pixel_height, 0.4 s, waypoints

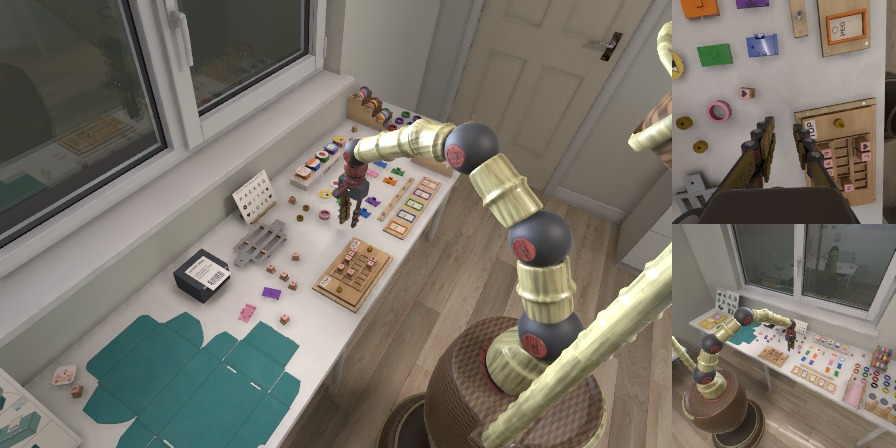R 119 998 989, 1 100 -1, 76 -2 -64, 27. Base. Camera 1085, 5 72 69, 100 -7 0

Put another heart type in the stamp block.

R343207063501515500501
